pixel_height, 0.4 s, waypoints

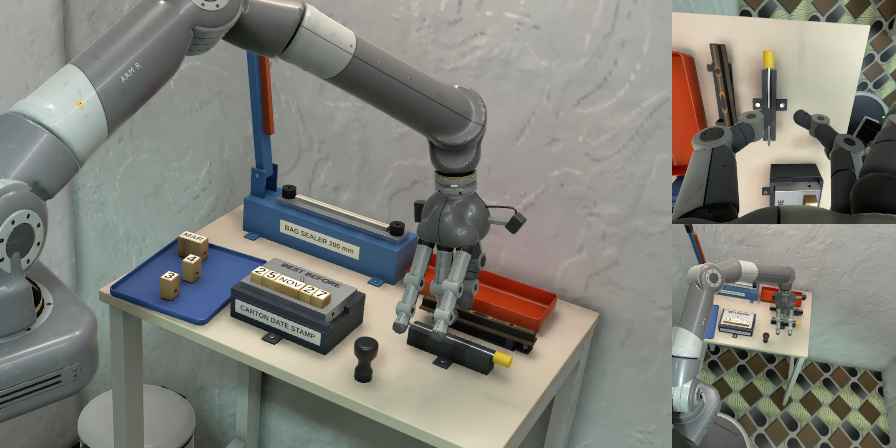R 240 790 1284, 13 98 -14, -53 -5 -85, 25, tips 0 -25 176, 30 125 157, 0 23 178, -30 123 158. Base. Camera 903, 3 46 89, 100 -7 0

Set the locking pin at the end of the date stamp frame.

R507336071512499517499t500500500i500500500r500502498 B500500500
